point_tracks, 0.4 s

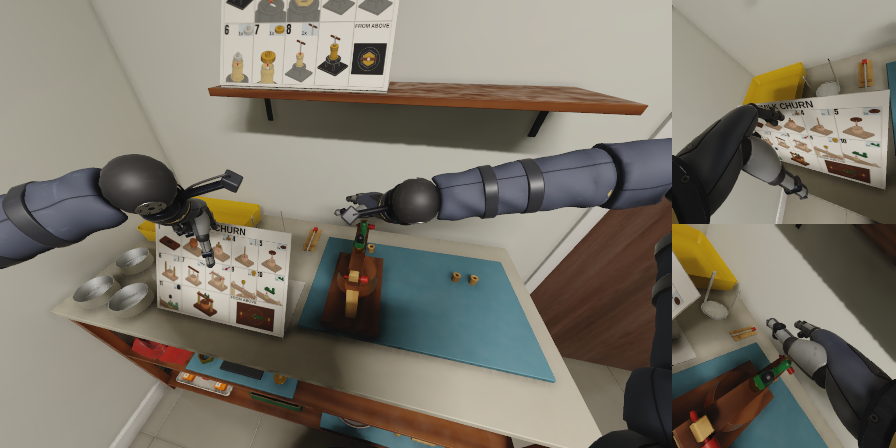R 69 11 562, -6 63 78, -30 -75 58, 36, tips 72 87 86, 24 139 103, 3 136 117, -17 116 117, -36 81 106. L -270 39 480, 0 78 63, 41 57 -71, 96, tips 15 13 123, 24 -106 124, 6 -106 125, -10 -40 66, -21 -39 59. Base. Camera 648, 0 -78 -63
0: (371.2, 192.1, 0.468)
1: (366.6, 236.0, 0.545)
2: (358.3, 219.0, 0.578)
3: (0.072, 0.087, 0.086)
4: (0.024, 0.139, 0.103)
5: (0.003, 0.136, 0.117)
6: (-0.017, 0.116, 0.117)
7: (-0.036, 0.081, 0.106)
10: (185.2, 193.1, 0.405)
11: (209.2, 260.0, 0.439)
12: (208.7, 225.7, 0.521)
13: (0.015, 0.013, 0.123)
14: (0.024, -0.106, 0.124)
15: (0.006, -0.106, 0.125)
16: (-0.010, -0.040, 0.066)
17: (-0.021, -0.039, 0.059)
base: (0.000, 0.000, 0.000)

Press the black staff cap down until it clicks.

0: (371.3, 192.2, 0.468)
1: (364.3, 231.2, 0.554)
2: (360.5, 223.4, 0.569)
3: (0.056, 0.087, 0.085)
4: (0.017, 0.100, 0.126)
5: (0.003, 0.099, 0.126)
6: (-0.016, 0.112, 0.118)
7: (-0.039, 0.111, 0.095)
10: (185.2, 193.1, 0.405)
11: (209.2, 260.0, 0.439)
12: (208.8, 225.7, 0.521)
14: (0.024, -0.105, 0.124)
16: (-0.010, -0.040, 0.067)
